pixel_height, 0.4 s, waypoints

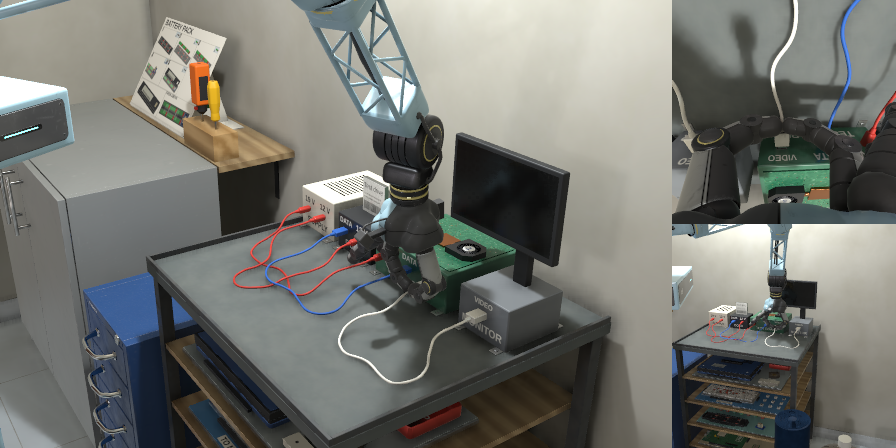R 124 632 1139, 6 99 10, -53 -6 85, 0, tips 0 -14 158, 30 126 156, 0 8 160, -30 126 155. Base. Camera 676, 0 41 91, 100 0 0

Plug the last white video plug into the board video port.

R414288044500498499500t500503499i500500500m500495497r500500500 B500500500
